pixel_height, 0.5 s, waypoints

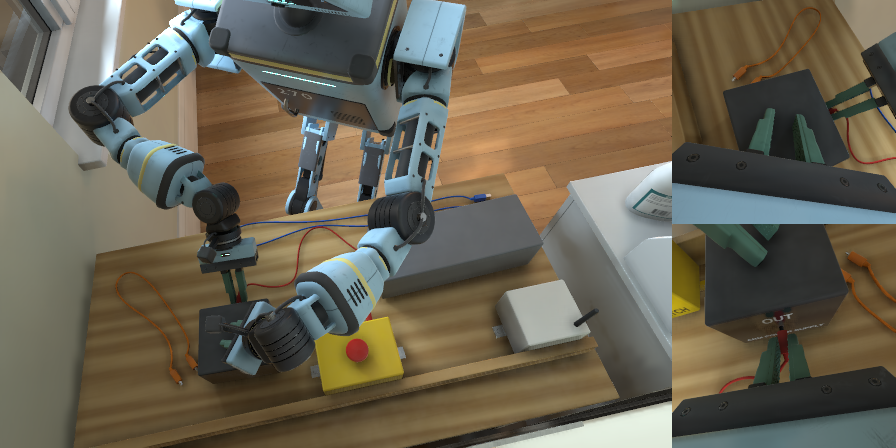R -257 819 315, 9 75 -66, -99 -1 -15, 12. L -243 763 216, -63 74 24, 38 2 93, 25. Base. Camera 869, -5 86 51, 100 6 0

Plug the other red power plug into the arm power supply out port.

R238298048501500500488 L231337103500500500501 B500500500
